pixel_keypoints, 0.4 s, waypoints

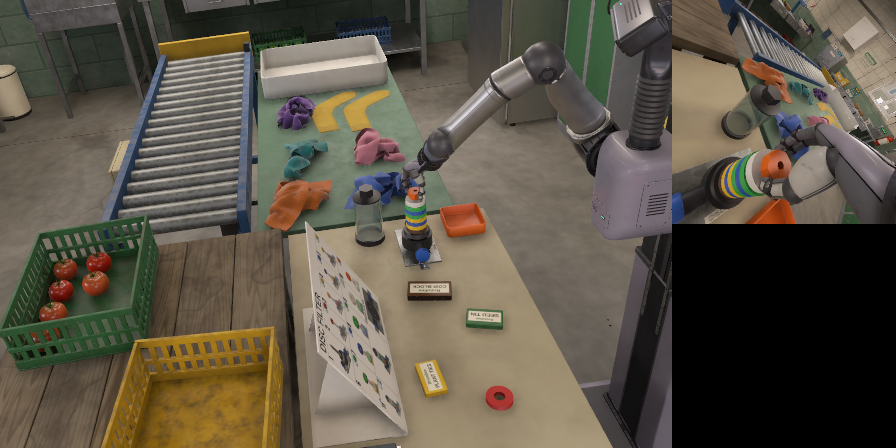R 207 -85 1715, 10 82 56, -54 -43 72, 33, tips 13 15 105, 20 60 105, 5 61 105, -9 35 48. Base. Camera 1093, -10 -82 -56

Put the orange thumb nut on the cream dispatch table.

R576391500585450510571451490t498510499i499499500m500499499r500501501 B500500500
